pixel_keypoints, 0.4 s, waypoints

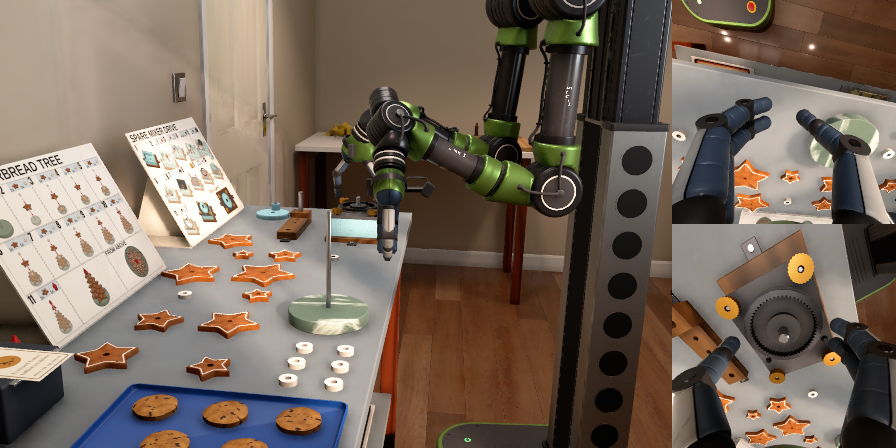R 57 -74 1709, 0 97 25, 87 12 -48, 100, tips 0 -59 145, 12 58 147, -12 58 146. L 97 46 1278, -1 97 24, -6 24 -97, 27, tips 0 22 146, 12 -21 146, -12 -21 146. Base. Camera 1302, 1 -97 -25

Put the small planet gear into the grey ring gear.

R521382499499449500543456498t500500500i500500500m500500500 L552442500550541498550529502t500500500i500500500m500500500 B500500500
